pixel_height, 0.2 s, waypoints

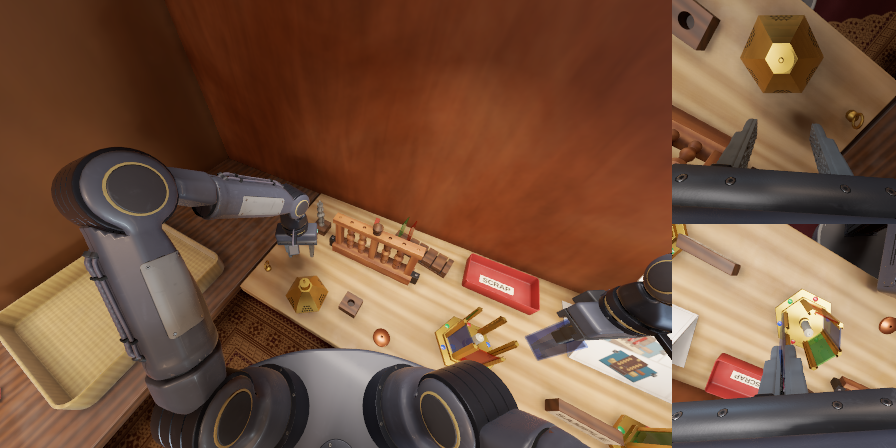R 440 480 120, 0 100 0, -100 0 -5, 2. L -109 608 394, 0 100 0, -100 0 0, 55. Base. Head 0 50. Camera 769, 0 77 64, 100 0 0

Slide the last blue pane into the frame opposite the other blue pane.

R559330287500500500498 L300252161 B500500500
